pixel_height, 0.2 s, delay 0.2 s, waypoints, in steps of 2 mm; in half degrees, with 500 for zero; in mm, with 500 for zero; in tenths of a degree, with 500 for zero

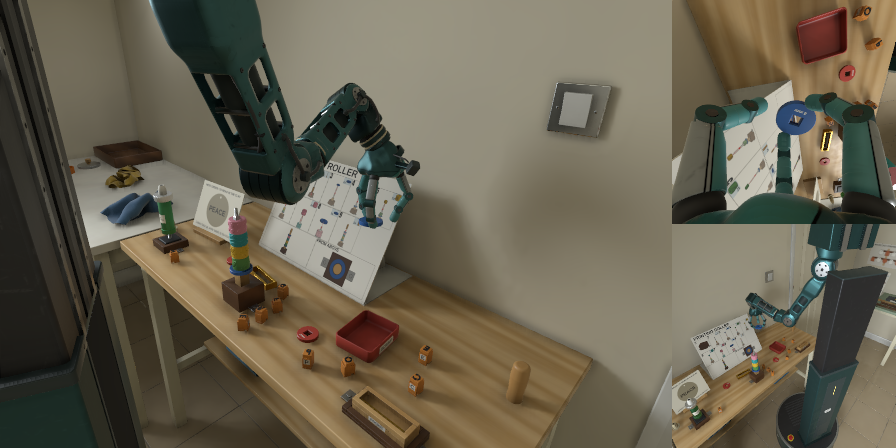R 98 349 819, 1 100 -9, -100 0 -10, 53, tips 0 -31 152, 32 18 153, -32 18 153. Base. Camera 1351, 1 41 91, 100 -2 0

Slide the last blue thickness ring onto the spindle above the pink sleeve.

R322199514503478502485t500499501i495497498m505497498 B500500501
